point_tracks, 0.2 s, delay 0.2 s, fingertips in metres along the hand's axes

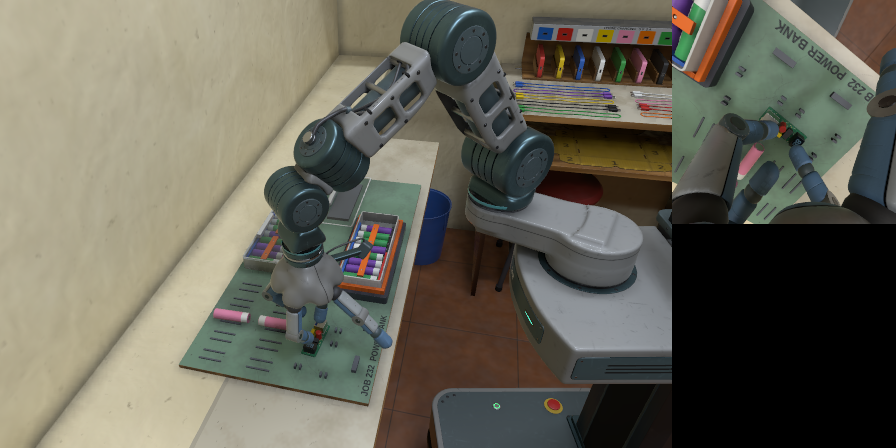R -38 168 854, 6 77 64, -41 60 -69, 25, tips 0 -22 158, 126 0 136, 0 22 157, -20 0 125. Base. Camera 686, -3 -81 -59
0: (305.4, 272.7, 0.778)
1: (318.4, 314.0, 0.870)
2: (306.3, 334.0, 0.839)
3 thumb: (0.000, -0.022, 0.158)
4 index: (0.126, 0.000, 0.136)
5 middle: (0.000, 0.022, 0.157)
6 ring: (-0.020, 0.000, 0.125)
base: (0.000, 0.000, 0.000)

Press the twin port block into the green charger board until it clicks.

0: (306.7, 279.4, 0.787)
1: (318.2, 318.7, 0.881)
2: (308.5, 339.3, 0.849)
5 middle: (0.000, 0.023, 0.157)
